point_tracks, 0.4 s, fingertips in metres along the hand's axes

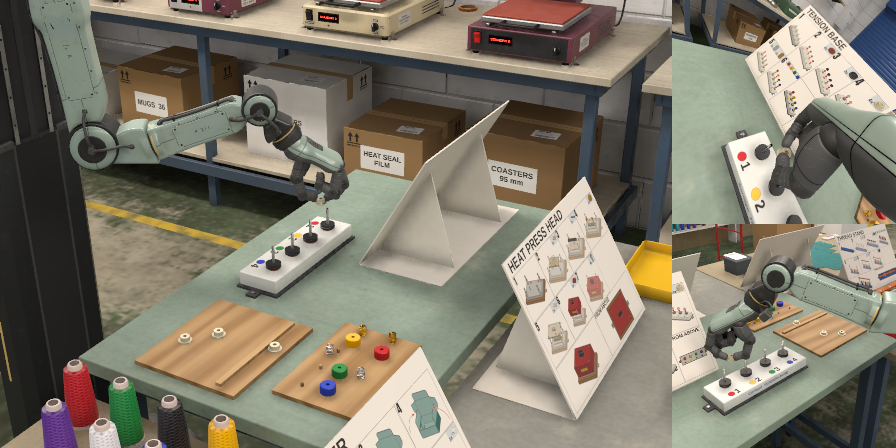R -30 -47 2121, 1 90 43, 100 -5 8, 4, tips 22 38 129, 24 69 131, 8 54 75, -13 52 68. Base. Camera 988, -2 -90 -43
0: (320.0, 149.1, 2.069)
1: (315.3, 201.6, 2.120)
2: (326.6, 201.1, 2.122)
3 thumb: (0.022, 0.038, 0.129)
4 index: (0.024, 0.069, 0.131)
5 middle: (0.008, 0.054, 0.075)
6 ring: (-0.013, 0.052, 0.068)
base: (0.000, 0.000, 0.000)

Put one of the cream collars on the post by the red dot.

0: (326.0, 151.3, 2.091)
1: (322.6, 203.1, 2.142)
2: (331.7, 202.6, 2.143)
3 thumb: (0.023, 0.045, 0.126)
4 index: (0.025, 0.063, 0.128)
5 middle: (0.008, 0.054, 0.076)
